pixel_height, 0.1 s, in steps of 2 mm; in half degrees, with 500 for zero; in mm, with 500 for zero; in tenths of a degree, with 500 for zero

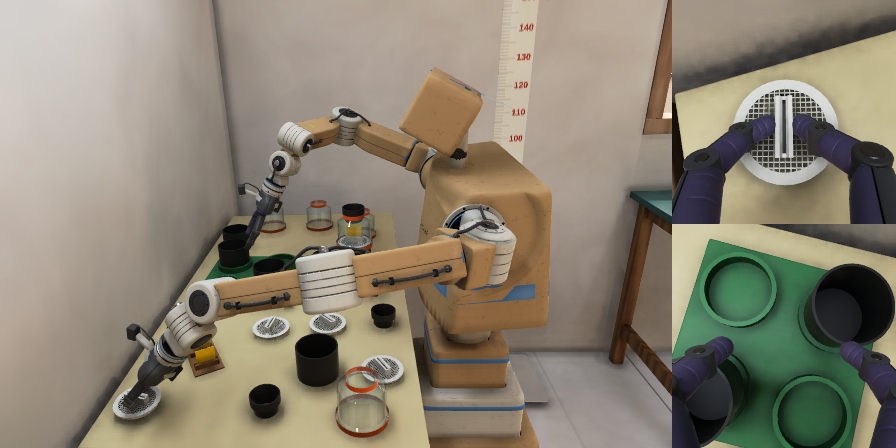R -265 533 1249, -49 87 -6, -14 -2 99, 81, tips 0 -47 146, 0 51 147. L -407 634 748, -61 76 20, 31 0 95, 10, tips 0 14 146, 0 -13 147. Base. Camera 1431, -2 37 93, 100 4 0

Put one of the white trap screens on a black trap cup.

R258241451501491496490t500501500i500489500 L140378410500508500490t500491496i500515493 B500500500
